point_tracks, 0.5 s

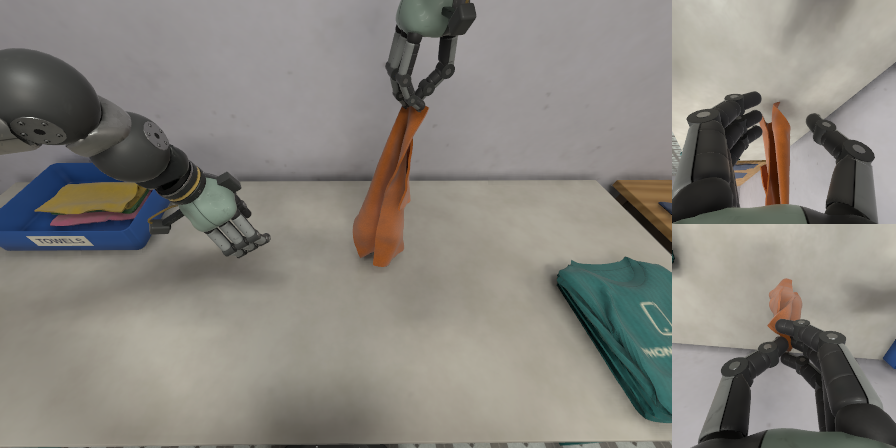R 126 -204 437, 0 67 74, -98 14 -13, 0, tips 0 -4 143, 23 0 143, 0 13 148, -23 2 144. L -163 5 513, 29 39 87, -38 -79 48, 51, tips 0 35 145, 23 -34 147, 0 -34 147, -23 -34 147. Base. Head 0 48. Camera 666, 0 -67 -74
0: (434.9, -1.2, 0.348)
1: (420.3, 94.5, 0.438)
2: (408.4, 95.5, 0.436)
3: (0.000, -0.004, 0.143)
4: (0.023, 0.000, 0.143)
5: (0.000, 0.013, 0.148)
6: (-0.023, 0.002, 0.144)
10: (201.6, 195.0, 0.408)
11: (243.4, 211.1, 0.530)
12: (252.1, 241.5, 0.495)
13: (0.000, 0.035, 0.145)
14: (0.023, -0.034, 0.147)
15: (0.000, -0.034, 0.147)
16: (-0.023, -0.034, 0.147)
base: (0.000, 0.000, 0.000)
head: (-0.002, 0.837)

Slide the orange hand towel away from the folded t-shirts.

0: (435.2, -1.3, 0.348)
1: (420.5, 94.5, 0.438)
2: (408.6, 95.4, 0.435)
3: (0.000, 0.004, 0.138)
5: (0.000, 0.000, 0.143)
10: (201.8, 195.0, 0.408)
11: (243.5, 211.0, 0.530)
12: (252.3, 241.6, 0.495)
15: (0.000, -0.033, 0.147)
16: (-0.023, -0.033, 0.147)
